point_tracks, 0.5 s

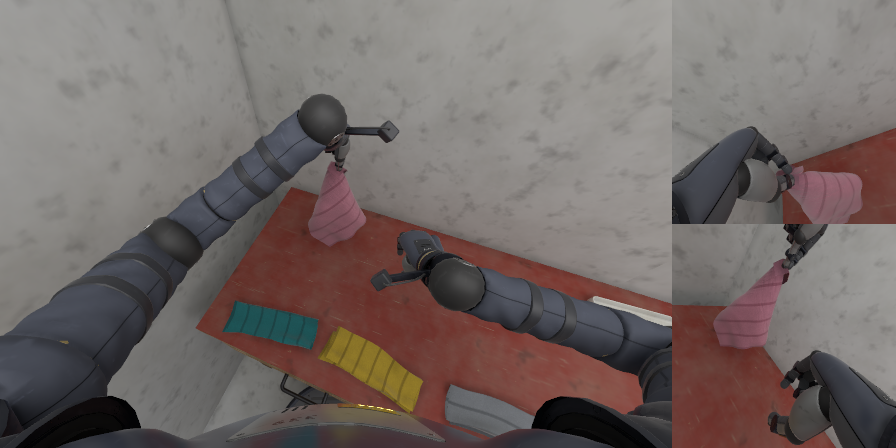R 150 85 605, 0 47 88, -5 -88 47, 22, tips 15 21 124, 16 72 125, 6 44 74, -10 40 66, -22 39 59. L 9 -139 622, 1 52 85, -12 85 -52, 0, tips 15 -41 124, 17 -55 126, 7 -45 63, -10 -43 56, -22 -42 50. Base. Head 0 54. Camera 1636, 0 -58 -81
0: (416.0, 238.6, 0.499)
1: (403.5, 269.8, 0.596)
2: (400.3, 252.2, 0.615)
3: (0.015, 0.021, 0.124)
4: (0.016, 0.072, 0.125)
5: (0.006, 0.044, 0.074)
6: (-0.010, 0.040, 0.066)
7: (-0.022, 0.039, 0.059)
10: (339.4, 118.1, 0.519)
11: (338.5, 165.8, 0.617)
12: (339.5, 159.4, 0.627)
13: (0.015, -0.041, 0.124)
14: (0.017, -0.055, 0.126)
15: (0.007, -0.045, 0.063)
16: (-0.010, -0.043, 0.056)
17: (-0.022, -0.042, 0.050)
base: (0.000, 0.000, 0.000)
head: (0.001, 0.948)

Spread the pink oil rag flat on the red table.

0: (416.5, 238.8, 0.499)
1: (403.9, 270.1, 0.595)
2: (400.7, 252.3, 0.615)
4: (0.015, 0.072, 0.125)
5: (0.006, 0.044, 0.075)
7: (-0.021, 0.039, 0.059)
10: (340.0, 117.8, 0.519)
11: (339.1, 165.6, 0.616)
12: (340.1, 159.3, 0.626)
13: (0.018, -0.065, 0.114)
14: (0.020, -0.032, 0.115)
15: (0.007, -0.044, 0.063)
17: (-0.021, -0.042, 0.050)
base: (0.000, 0.000, -0.128)
head: (-0.001, 0.948)
